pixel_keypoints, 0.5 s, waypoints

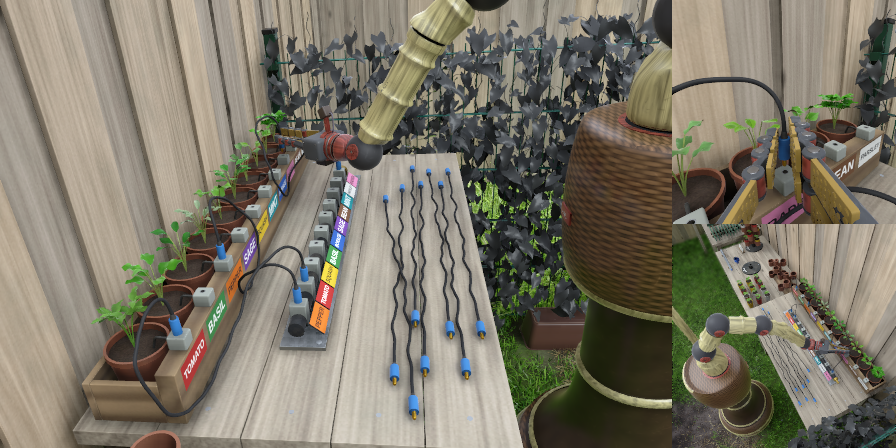R -132 -220 1373, -70 -22 68, 70 -39 60, 12. Base. Camera 579, -7 -89 -45

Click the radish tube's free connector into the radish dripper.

R481391507446383509452380504 B500500500
